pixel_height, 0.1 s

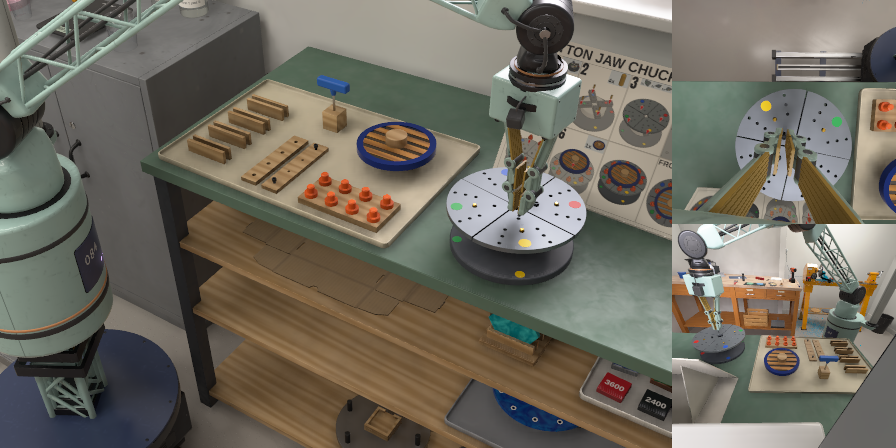R 295 886 1180, 0 100 0, -75 0 66, 7. Base. Camera 1025, -2 62 78, 100 4 0

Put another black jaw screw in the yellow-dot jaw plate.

R519203127500500500493 B500500500
